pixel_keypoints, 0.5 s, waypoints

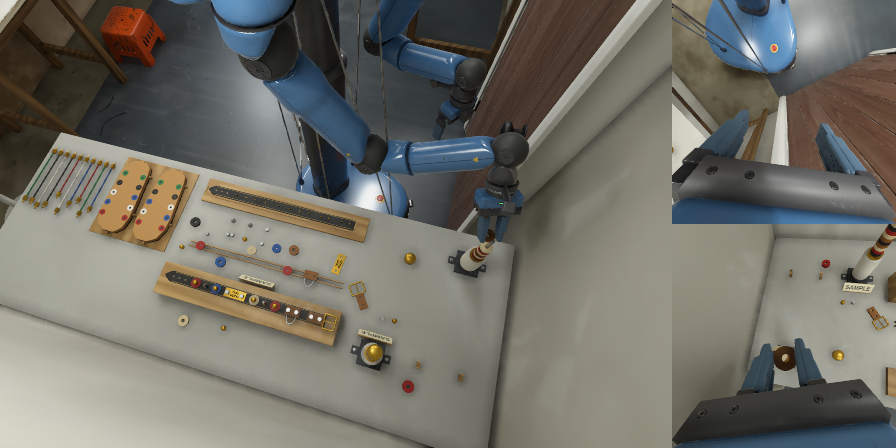R 377 28 920, 5 82 57, -100 5 2, 31. L 351 -301 1163, 4 35 94, 80 -57 18, 94. Base. Camera 1953, -4 -35 -94

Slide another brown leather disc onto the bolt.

R667459506667521506650522505 L622316500 B500500500
